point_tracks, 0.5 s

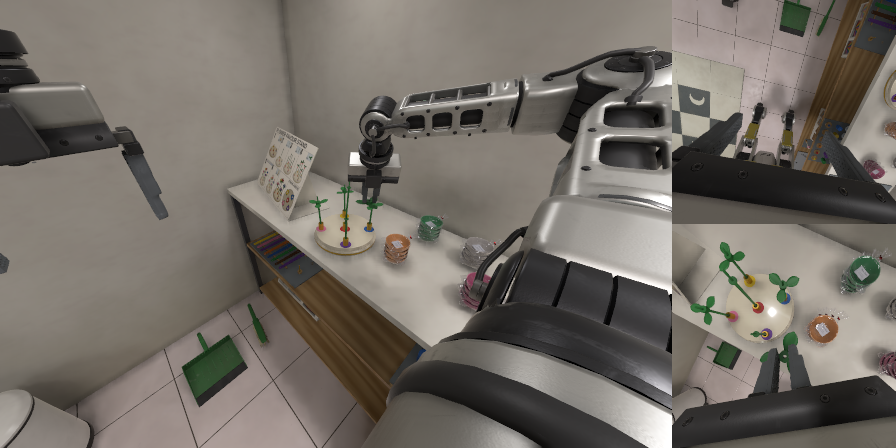R 87 -68 574, 4 58 82, 99 6 -9, 14. L -247 5 222, 0 82 57, 71 -41 58, 110. Base. Head -45 35. Camera 501, 0 -82 -57
0: (373.6, 158.3, 0.476)
1: (362.2, 196.0, 0.576)
2: (375.5, 196.6, 0.572)
10: (-27.3, 85.9, 0.153)
11: (161.1, 204.4, 0.259)
12: (-22.2, 261.0, 0.184)
base: (0.000, 0.000, 0.000)
head: (-0.785, 0.610)

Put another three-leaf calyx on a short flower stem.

0: (375.4, 158.7, 0.476)
1: (366.1, 196.5, 0.575)
2: (373.9, 196.8, 0.574)
10: (-28.3, 85.3, 0.152)
11: (161.1, 204.4, 0.258)
12: (-22.9, 261.3, 0.183)
base: (0.011, 0.000, 0.000)
